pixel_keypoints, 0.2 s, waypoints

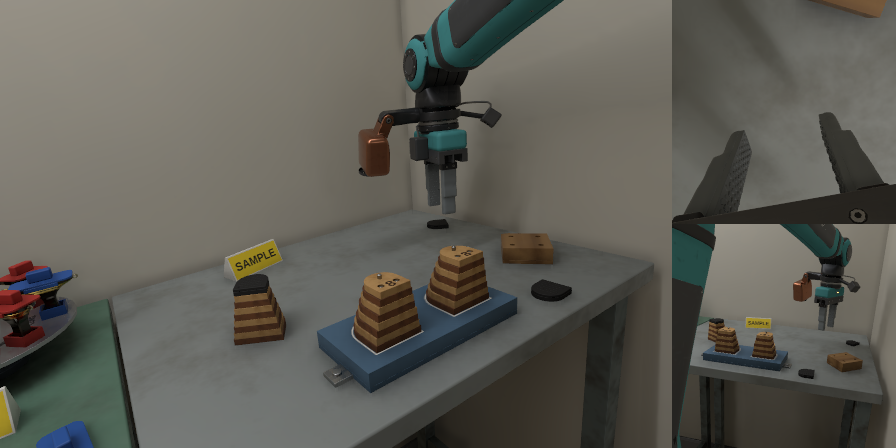R 179 -37 691, 11 96 27, 15 25 -96, 53. Camera 263, -11 -95 -28

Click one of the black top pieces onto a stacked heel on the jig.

R594374622596462612605475622
